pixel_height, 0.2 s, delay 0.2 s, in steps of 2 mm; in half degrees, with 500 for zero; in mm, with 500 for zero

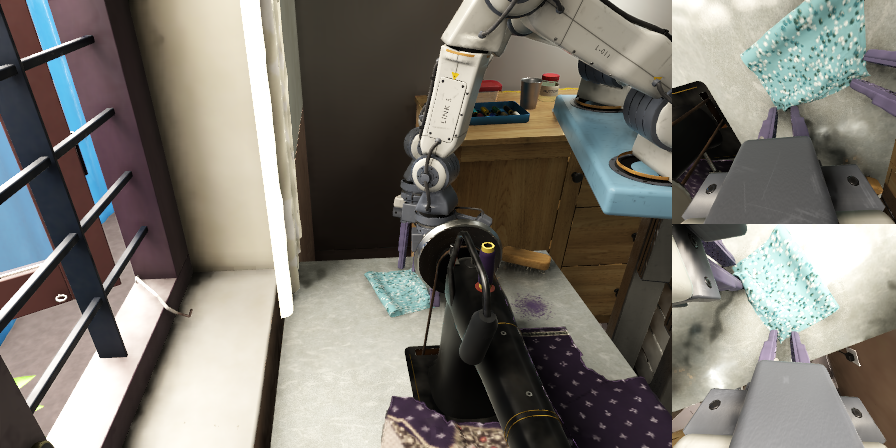R 125 570 806, -12 96 -25, -90 0 43, 18. L 159 570 701, 3 99 -12, 15 12 98, 18. Camera 1349, -2 50 86, 100 4 0

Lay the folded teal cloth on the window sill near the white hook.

R409255397500501500500 L433289396499498500500
